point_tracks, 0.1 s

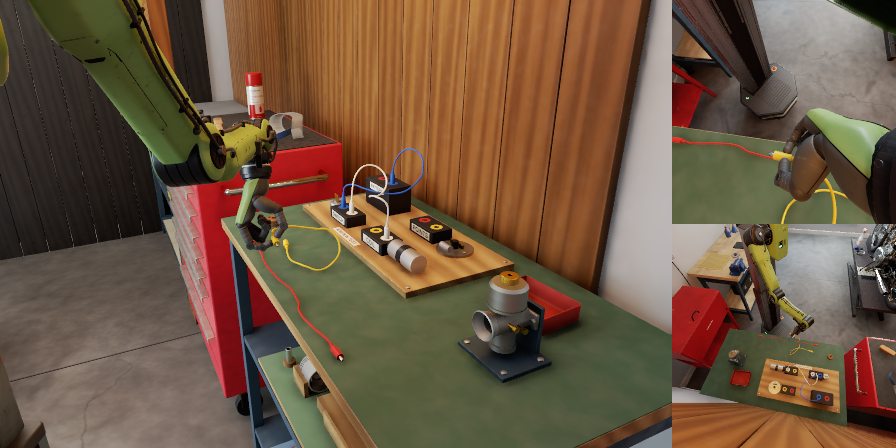R -116 39 1033, 67 74 3, -74 67 6, 0, tips 17 36 105, 18 58 107, 6 45 63, -10 43 55. Base. Camera 518, -3 -93 -38
0: (237.0, 197.8, 1.029)
1: (281.1, 238.9, 1.032)
2: (273.6, 245.7, 1.033)
3: (0.017, 0.036, 0.105)
4: (0.018, 0.058, 0.107)
5: (0.006, 0.045, 0.063)
6: (-0.010, 0.043, 0.055)
base: (0.000, 0.000, 0.000)

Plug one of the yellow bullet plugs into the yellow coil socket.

0: (237.9, 198.3, 1.030)
1: (281.8, 239.4, 1.033)
2: (274.5, 246.1, 1.034)
3: (0.018, 0.040, 0.104)
4: (0.019, 0.054, 0.105)
base: (-0.001, 0.000, 0.007)
